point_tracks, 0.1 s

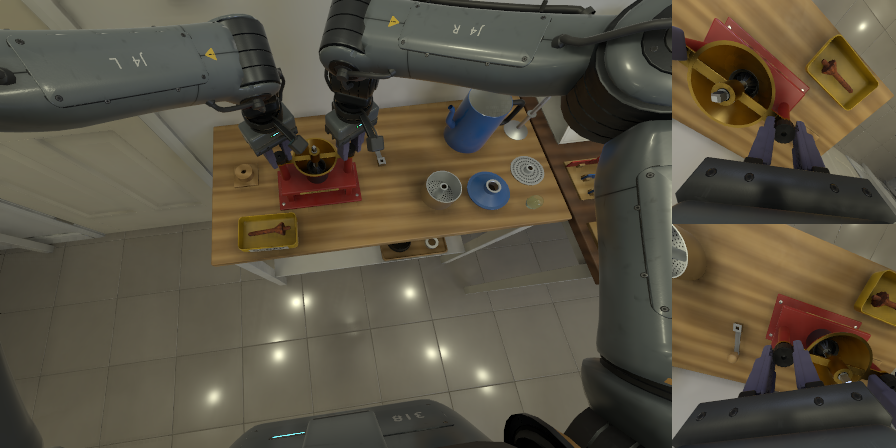R 30 -171 605, 0 31 95, -81 56 -18, 27. L -128 -151 599, 0 32 95, -81 56 -19, 27. Base. Camera 1490, 0 -31 -95
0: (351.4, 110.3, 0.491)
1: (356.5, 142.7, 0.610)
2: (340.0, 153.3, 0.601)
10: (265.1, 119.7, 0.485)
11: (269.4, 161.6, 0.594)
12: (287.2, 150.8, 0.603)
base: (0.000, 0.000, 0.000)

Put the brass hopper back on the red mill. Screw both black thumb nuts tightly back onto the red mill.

0: (351.3, 110.3, 0.491)
1: (351.8, 145.7, 0.607)
2: (344.7, 150.1, 0.603)
10: (265.2, 120.3, 0.485)
11: (274.7, 158.6, 0.598)
12: (282.3, 154.1, 0.601)
